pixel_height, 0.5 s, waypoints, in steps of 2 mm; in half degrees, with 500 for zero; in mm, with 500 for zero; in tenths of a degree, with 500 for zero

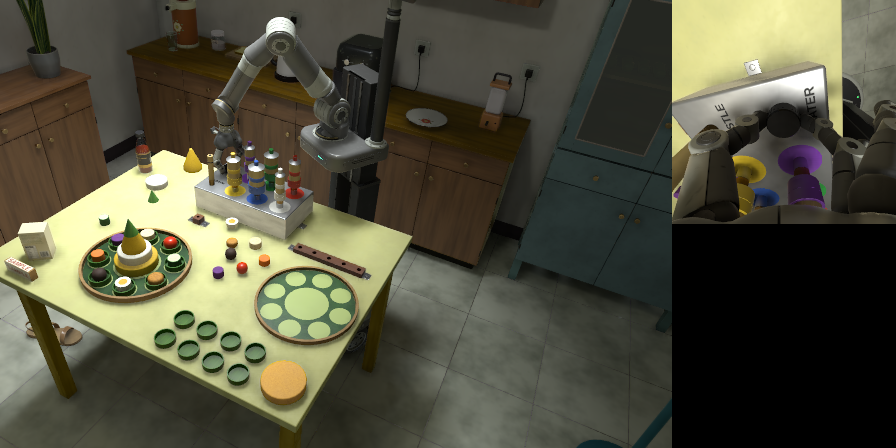R -371 1156 1887, 0 100 0, 68 0 74, 40, tips 0 -33 175, 30 117 163, 0 30 177, -30 116 165. Base. Camera 2133, 5 60 80, 100 -8 0

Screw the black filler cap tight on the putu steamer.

R228166489500510500513t500493500i500506495m500507500r500506495 B500500500
